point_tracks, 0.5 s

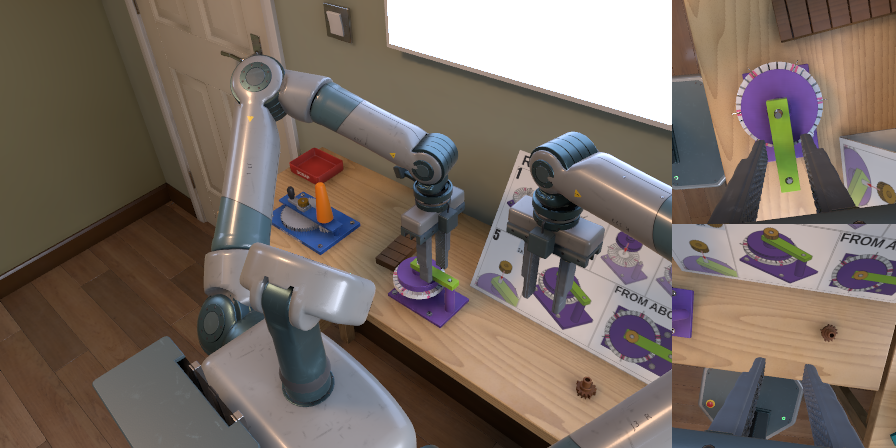R 336 117 976, 11 77 63, 69 39 -60, 42. L 194 88 1193, 11 77 63, 72 -50 48, 38. Camera 944, -11 -77 -63
0: (551.2, 239.7, 0.900)
1: (526.0, 286.6, 0.994)
2: (560.4, 304.5, 0.957)
10: (432.3, 220.5, 1.117)
11: (442.2, 259.5, 1.207)
12: (423.5, 275.3, 1.179)

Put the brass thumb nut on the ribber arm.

0: (551.1, 239.7, 0.900)
1: (526.0, 286.6, 0.994)
2: (560.4, 304.5, 0.957)
10: (437.6, 187.7, 1.137)
11: (449.4, 229.0, 1.225)
12: (423.1, 239.3, 1.210)
